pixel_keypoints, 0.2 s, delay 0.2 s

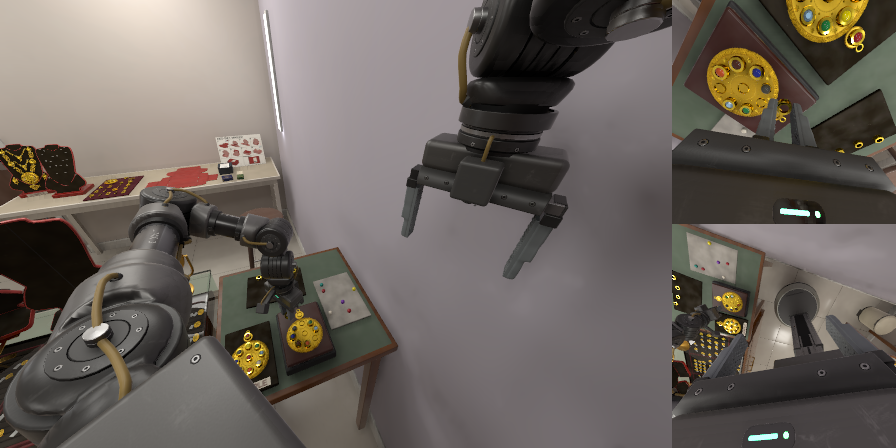R 147 25 278, 0 83 56, 78 35 -52, 110. L -149 275 693, 0 82 57, -80 -34 49, 20. Base. Camera 715, 0 -83 -56

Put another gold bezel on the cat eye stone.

R655380502 L453606477455641472460646486 B500500500
